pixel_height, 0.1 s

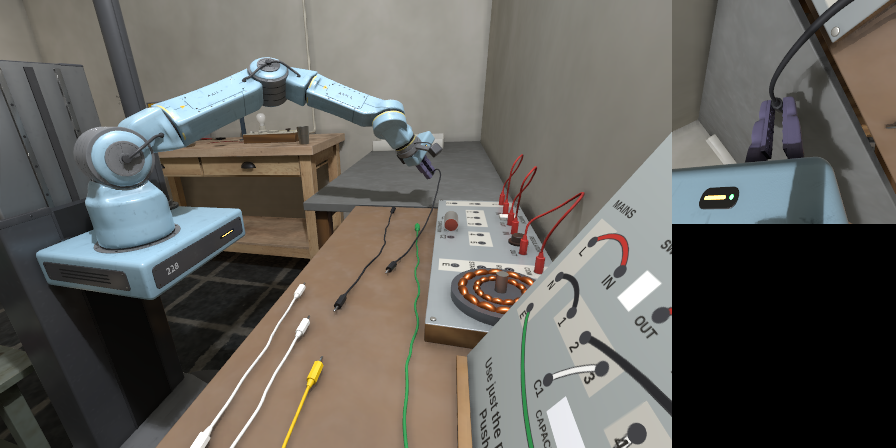R 245 212 914, 59 79 17, -57 56 -60, 11. Base. Camera 304, -2 35 94, 100 7 0

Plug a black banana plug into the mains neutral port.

R432171097488489492489 B500500500
